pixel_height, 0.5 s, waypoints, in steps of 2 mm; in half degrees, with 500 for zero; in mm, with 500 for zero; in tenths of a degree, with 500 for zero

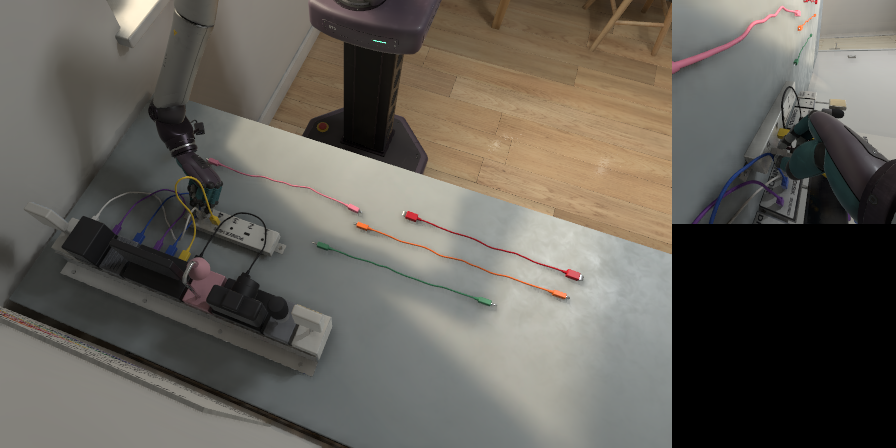R -331 970 490, -27 66 -70, 93 -1 -36, 0, tips 15 37 124, 17 57 125, 7 44 67, -10 40 59, -21 40 54. Base. Camera 1797, -1 90 43, 100 1 0

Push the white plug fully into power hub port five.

R199210414500500495500t503527488i504474487m500501496r499502497l500501498
